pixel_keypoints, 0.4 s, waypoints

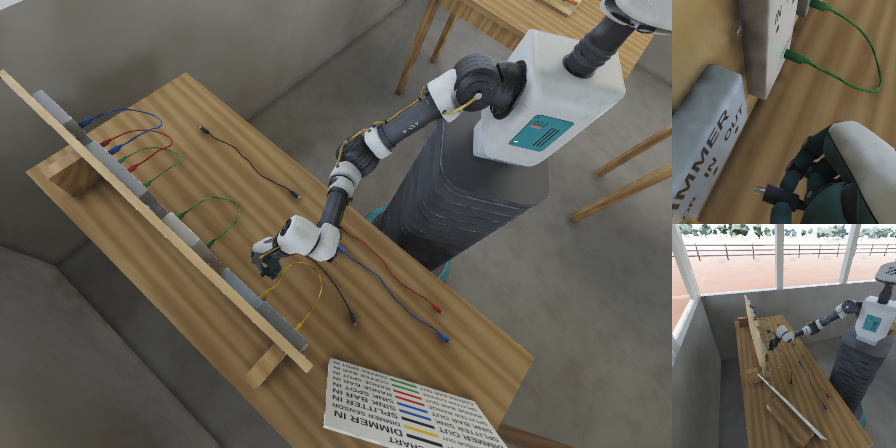R -192 135 875, -11 79 60, -74 -47 48, 3, tips 18 34 106, 19 57 108, 7 45 63, -10 43 56, -22 42 51. Base. Camera 1009, 11 -38 -92

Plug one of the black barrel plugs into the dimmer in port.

R420535488423587489420582485t501505498i501494497m500499500r500499500l501499500 B500500500
